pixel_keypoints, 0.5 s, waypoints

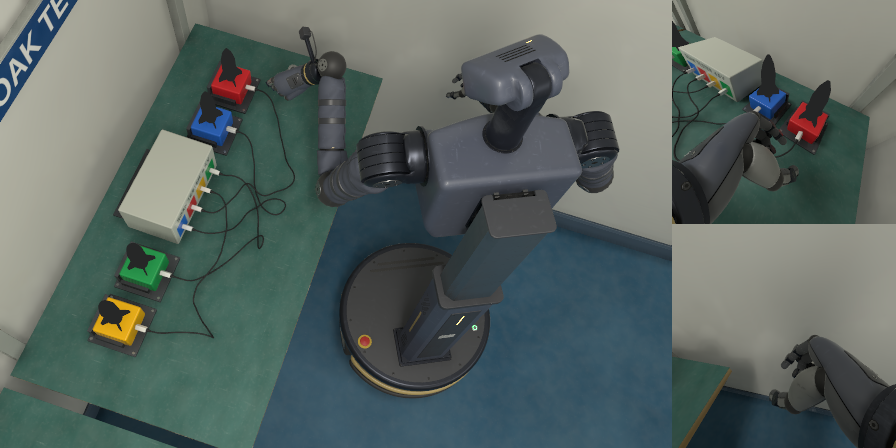R 331 -385 1819, -64 8 77, 37 -84 40, 23, tips 15 21 125, 15 73 125, 6 44 74, -10 40 66, -21 40 59. L -156 -411 1802, -25 -26 93, 86 -51 9, 22, tips 15 -21 124, 15 -73 125, 7 -43 74, -10 -40 66, -21 -39 59. Base. Camera 1635, 5 -40 -91

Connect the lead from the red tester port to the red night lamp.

done
